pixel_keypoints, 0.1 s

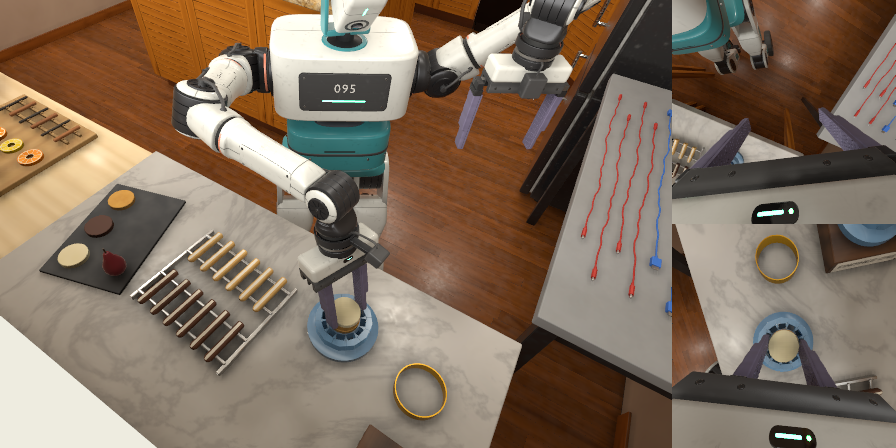R 19 160 727, 9 77 63, -81 43 -40, 55. L 312 -164 775, -5 63 77, 100 -1 7, 128. Base. Camera 1618, 5 -63 -77

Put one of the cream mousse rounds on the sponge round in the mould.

R503560500523613498494643501 L681292500693375500620374500 B500500500
